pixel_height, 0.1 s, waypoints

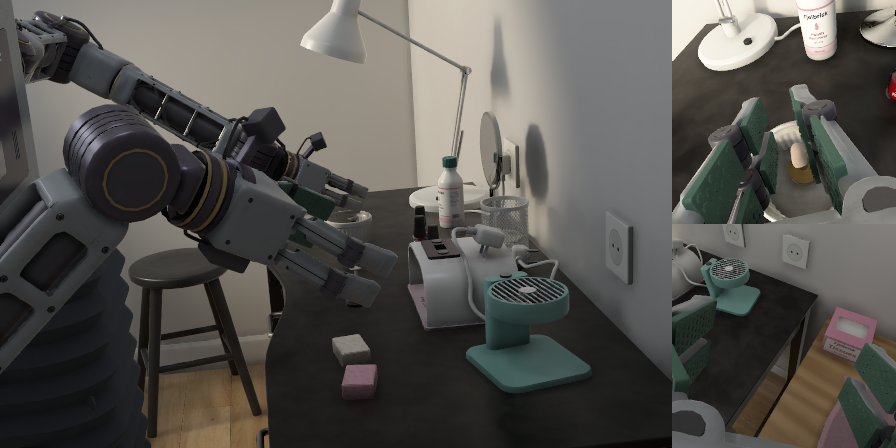R -10 265 836, 71 51 49, 44 22 -87, 103. L -7 462 1783, 73 50 47, 54 0 -84, 22. Camera 547, -2 28 96, 100 7 0

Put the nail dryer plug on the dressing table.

R383232277499501500469 L336173134492500512523
